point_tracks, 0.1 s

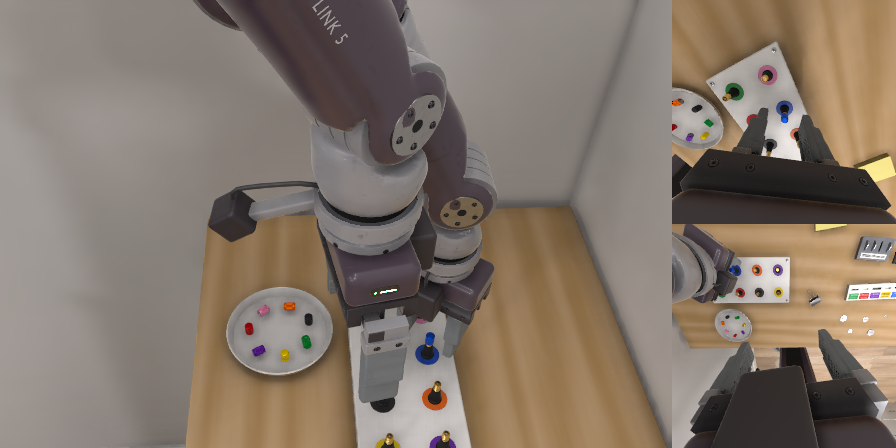R 19 83 557, -1 69 72, 23 70 -67, 94. L 105 119 790, 0 69 72, 84 39 -37, 44. Camera 718, 0 -69 -72
0: (365.4, 222.6, 0.470)
1: (342.4, 273.6, 0.595)
2: (379.2, 390.7, 0.519)
10: (441.5, 259.6, 0.703)
11: (455.5, 342.8, 0.778)
12: (404.0, 317.0, 0.802)

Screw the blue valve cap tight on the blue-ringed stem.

0: (364.5, 222.6, 0.470)
1: (341.9, 273.6, 0.595)
2: (378.7, 390.8, 0.519)
10: (438.1, 238.0, 0.681)
11: (452.6, 326.0, 0.756)
12: (399.8, 299.9, 0.780)
